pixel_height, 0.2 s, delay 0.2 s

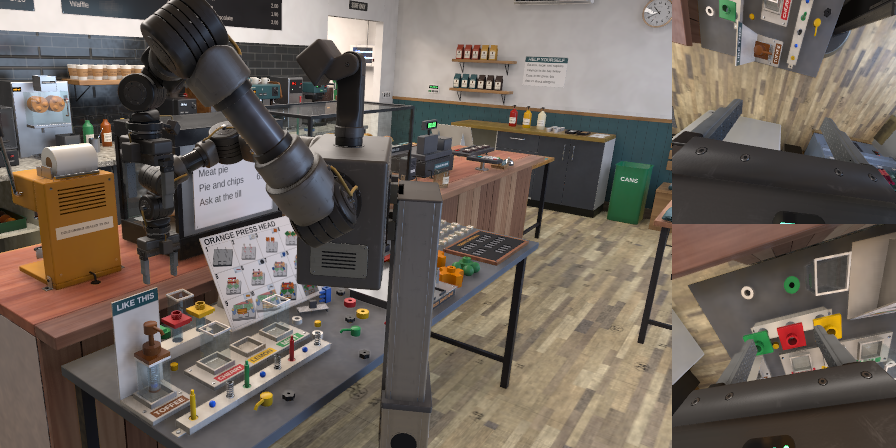R -486 630 1509, 0 100 0, 62 1 78, 80. L -371 292 1112, 0 100 0, 80 0 -60, 110. Base. Camera 856, 1 29 96, 100 -3 0

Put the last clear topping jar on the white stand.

R174280173500502500500 L148196564 B500500500
